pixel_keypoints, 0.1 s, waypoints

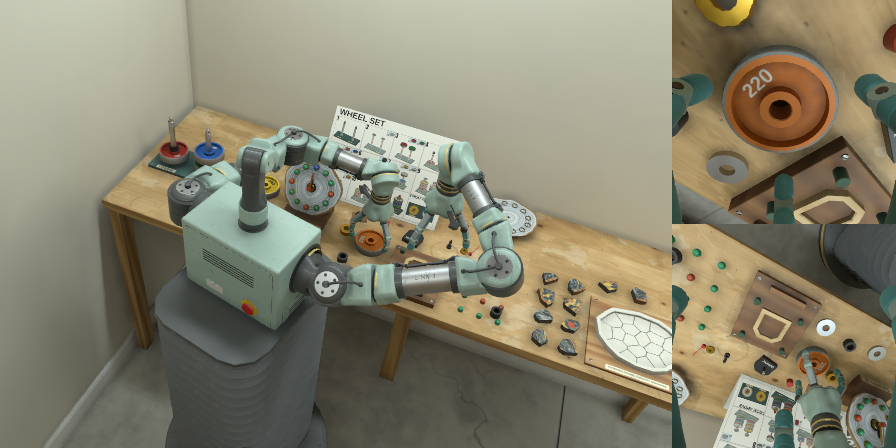R 252 22 1579, -9 71 70, -92 -34 22, 142, tips 0 -82 147, 71 41 147, -71 41 147. L 116 32 1924, -9 71 70, 50 -57 65, 113, tips 0 64 147, 56 -32 147, -56 -32 147. Base. Camera 1409, 10 -71 -70

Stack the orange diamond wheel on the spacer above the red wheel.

R607460500628528500568496500t500500500i500500500 L540475504545498505523538502t500500500i500500500m500500500
